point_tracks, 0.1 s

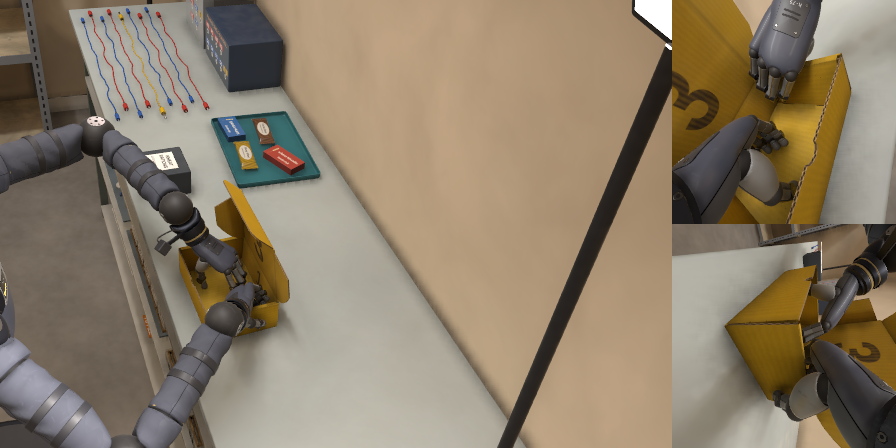R -171 206 1650, 51 41 76, -43 -64 63, 18, tips 14 32 123, 21 66 125, 5 64 124, -12 62 122, -27 64 109. L -273 151 1728, -10 76 64, -95 -27 17, 52, tips 12 -13 124, 21 -79 125, 4 -81 125, -12 -83 122, -28 -85 109. Base. Camera 1260, 10 -76 -64
0: (223.4, 298.8, 1.559)
1: (260.5, 323.0, 1.638)
2: (254.2, 310.6, 1.662)
3: (0.014, 0.032, 0.123)
4: (0.021, 0.066, 0.125)
5: (0.005, 0.064, 0.124)
6: (-0.012, 0.062, 0.122)
7: (-0.027, 0.064, 0.109)
10: (216.6, 249.9, 1.651)
11: (202.2, 284.1, 1.734)
12: (231.2, 292.9, 1.721)
13: (0.012, -0.013, 0.124)
14: (0.021, -0.079, 0.125)
15: (0.004, -0.081, 0.125)
16: (-0.012, -0.083, 0.122)
17: (-0.028, -0.085, 0.109)
base: (0.000, 0.000, 0.000)

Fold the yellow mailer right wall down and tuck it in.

0: (224.1, 297.5, 1.558)
1: (259.9, 319.4, 1.642)
2: (256.1, 312.1, 1.656)
3: (0.018, 0.057, 0.113)
4: (0.020, 0.052, 0.120)
5: (0.004, 0.057, 0.122)
10: (216.4, 254.4, 1.662)
11: (201.5, 288.2, 1.744)
12: (231.2, 297.2, 1.732)
13: (0.015, -0.012, 0.125)
14: (0.021, -0.081, 0.126)
15: (0.004, -0.082, 0.125)
